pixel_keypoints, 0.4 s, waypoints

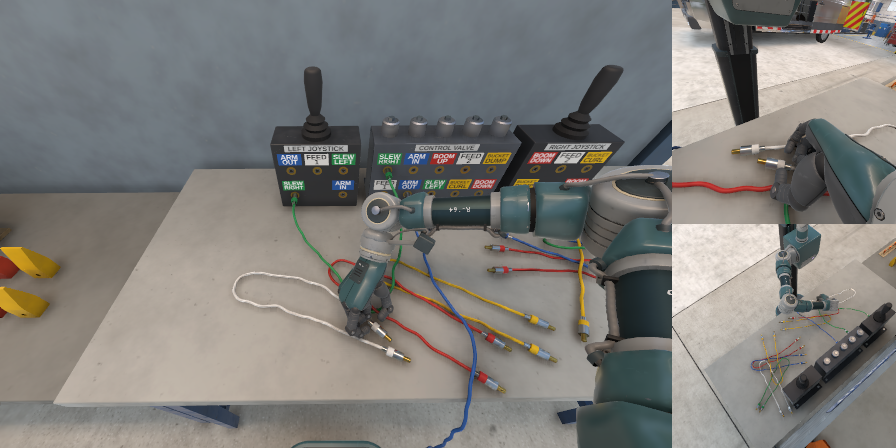R 75 199 508, 30 87 40, -79 46 -40, 13, tips 17 27 107, 18 66 108, 7 44 74, -10 40 66, -21 39 60. Base. Head 0 47. Camera 521, 0 -68 -73

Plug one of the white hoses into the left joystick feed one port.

R526587503548649507535667501t499501500i500500500m500500500r500500500l500500500 B500500500
